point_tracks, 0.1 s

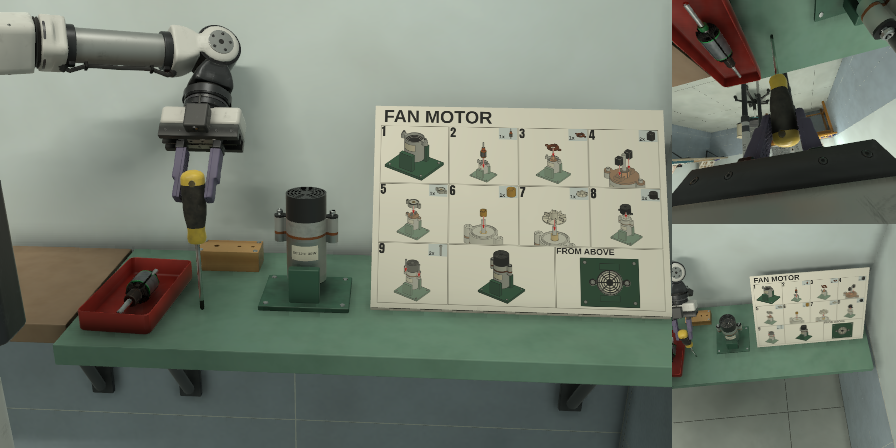R -192 -43 987, -6 92 -38, 100 3 -7, 32. Camera 472, 0 -94 -34
0: (204.2, 114.1, 1.032)
1: (174.2, 190.6, 0.989)
2: (212.2, 191.7, 0.985)

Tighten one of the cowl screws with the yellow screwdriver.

0: (204.2, 117.0, 1.033)
1: (185.3, 193.9, 0.988)
2: (200.9, 194.4, 0.987)
